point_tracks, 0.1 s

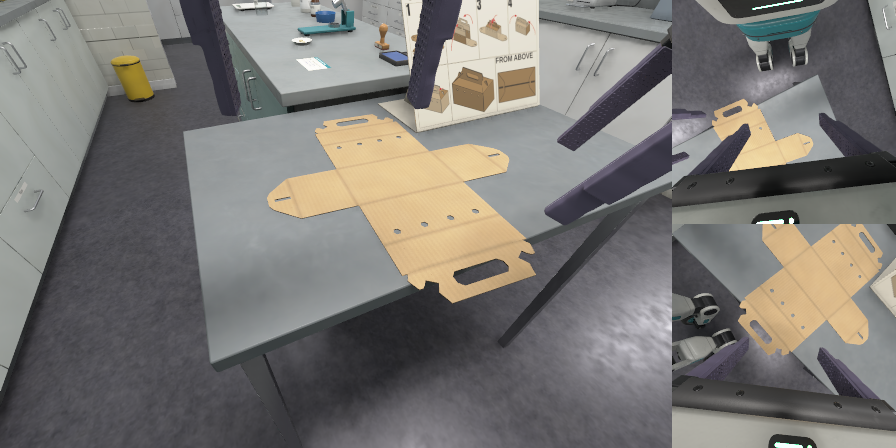R 261 -60 327, -21 51 83, 50 -67 54, 128. L -7 -97 212, 0 72 69, -100 6 -6, 128. Base. Head -5 44. Camera 335, 0 -72 -69
0: (705.4, 66.5, 0.227)
1: (563.5, 212.5, 0.287)
2: (573.0, 135.1, 0.367)
10: (319.1, -193.6, 0.129)
11: (221.1, 92.3, 0.207)
12: (425.0, 85.8, 0.217)
base: (0.000, 0.000, 0.000)
head: (-0.090, 0.767)

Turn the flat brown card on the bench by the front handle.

0: (704.7, 66.5, 0.226)
1: (552.7, 191.9, 0.300)
2: (582.4, 149.8, 0.353)
10: (312.9, -99.0, 0.158)
11: (255.8, 118.0, 0.241)
12: (384.3, 110.2, 0.250)
head: (-0.092, 0.766)
